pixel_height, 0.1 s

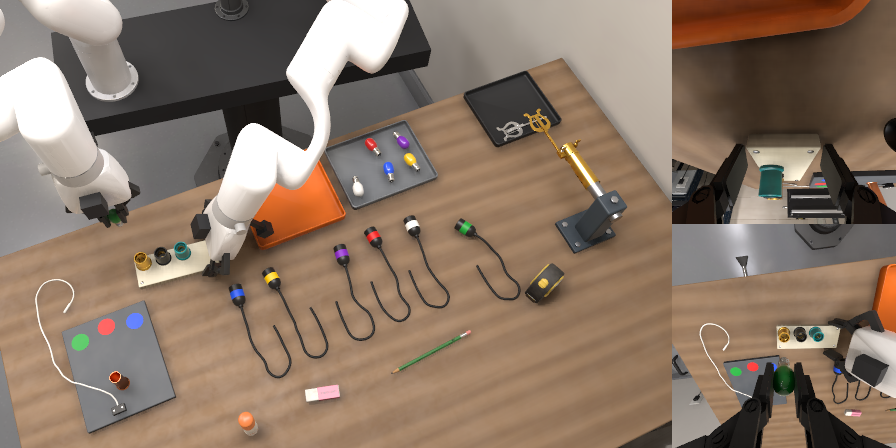R -367 993 514, 4 100 0, 96 -4 29, 21. L -231 1169 518, -43 89 -13, 29 0 -96, 76. Camera 1195, 2 90 45, 100 -2 0

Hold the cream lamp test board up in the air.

R111211202500500500494 L206251026500500500460
